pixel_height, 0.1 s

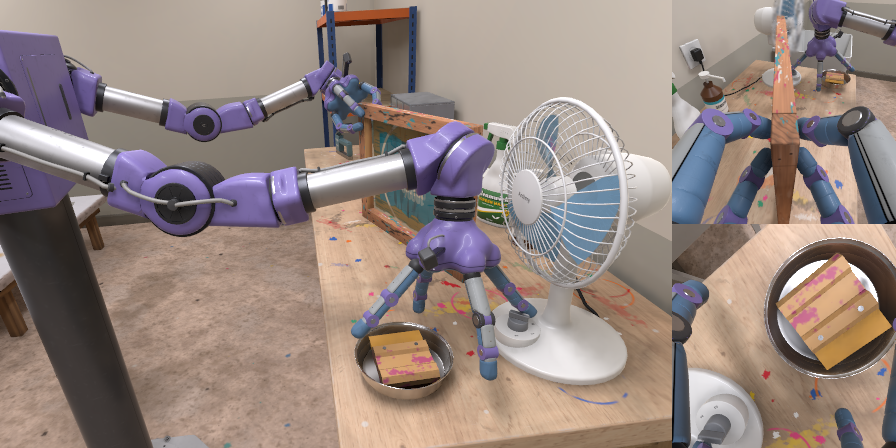R 152 425 529, -5 97 -22, -24 20 95, 195, tips 0 -110 179, 145 0 158, 0 109 179, -147 2 157. L 70 195 1132, 39 34 -86, -55 -66 -51, 32, tips 0 26 176, 26 0 176, 1 -26 176, -25 2 176. Camera 485, -2 40 91, 100 6 0

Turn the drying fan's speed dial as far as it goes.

R446333060499503502500t500499500i501500499m500500500r500495499 L365118289500500500485t501490494i490510494m490508496r508490496
